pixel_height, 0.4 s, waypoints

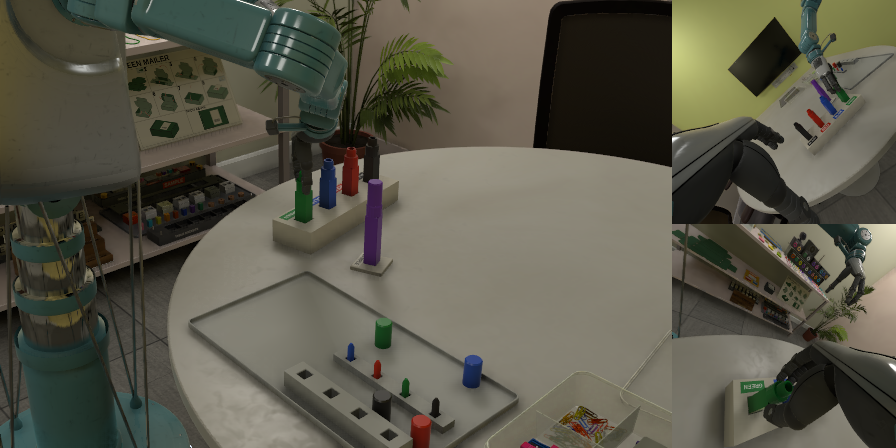R -45 624 1411, 0 100 -1, -18 1 98, 35, tips 15 22 124, 21 72 125, 5 72 125. L -105 513 1801, 19 97 -18, -72 26 64, 96, tips 15 12 123, 21 -106 124, 4 -106 125. Base. Camera 747, 1 45 89, 100 -2 0

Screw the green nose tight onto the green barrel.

R303180122500430501500t500499500i500500500m500500500 B500500500
